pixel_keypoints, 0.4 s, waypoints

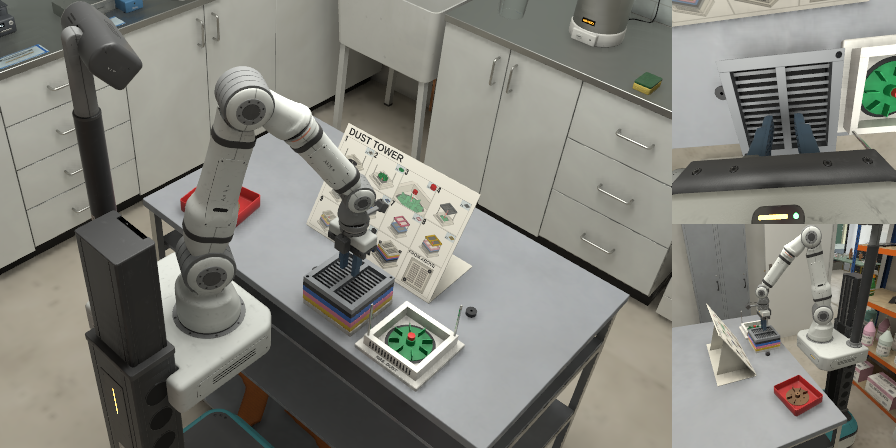R 33 102 1904, -6 76 65, 73 48 -49, 26. Base. Camera 2283, 6 -76 -65

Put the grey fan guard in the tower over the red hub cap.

R516520510506568510520583510 B500500500
